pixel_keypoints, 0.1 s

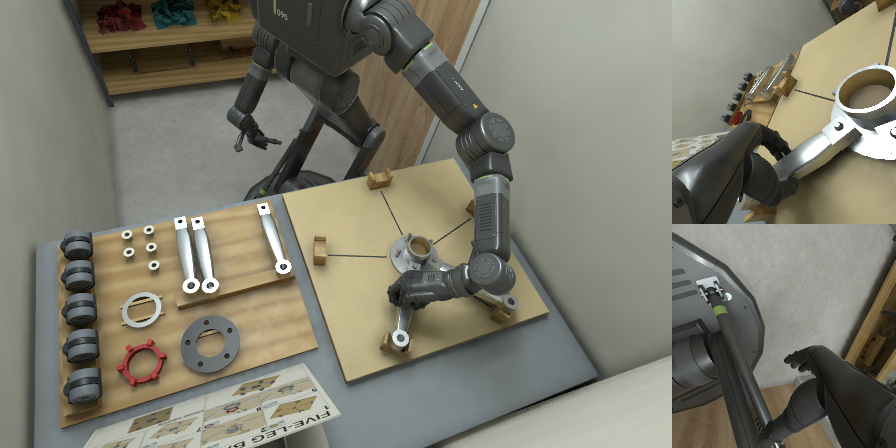R -260 -319 1711, 77 22 60, -62 -1 79, 96, tips 15 -12 123, 21 106 124, 4 106 125, -12 107 122, -28 104 102. L 161 178 970, -24 66 72, 94 35 -1, 28, tips 15 -23 124, 24 -66 125, 6 -66 125, -10 -43 56, -22 -42 51. Base. Camera 1776, 11 -54 -84

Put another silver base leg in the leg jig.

R408365500442377500428383500t500500500i500500500m500500500r500500500l500500500 L589570501580621501558609501t500501500i500499500m500499500r500500500l501500500 B500500500
